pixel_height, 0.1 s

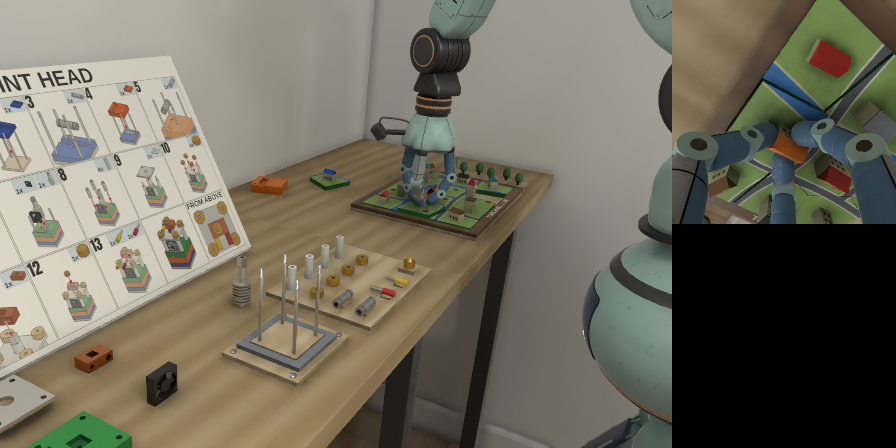R 175 344 1045, 0 100 0, 39 0 92, 15, tips 0 -15 145, 13 8 146, -14 7 146. Base. Camera 380, 2 36 93, 100 -7 0

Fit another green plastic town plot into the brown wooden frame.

R420198032500500500486t500504498i490496495m510497495
